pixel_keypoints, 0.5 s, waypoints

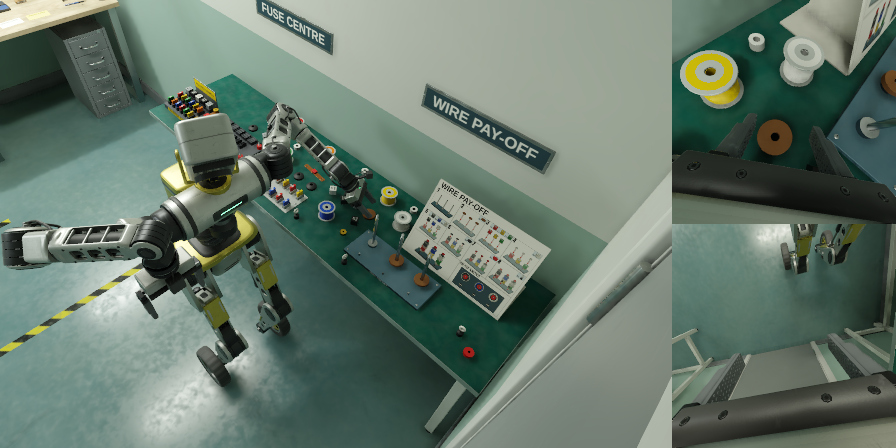R -358 164 989, -4 64 76, 71 -52 48, 110. L 135 -64 1712, 60 63 49, -25 73 -64, 70. Base. Camera 1315, 4 -64 -77

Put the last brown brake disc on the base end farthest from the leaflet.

R328562500 L515451518529494518534469517 B500500500
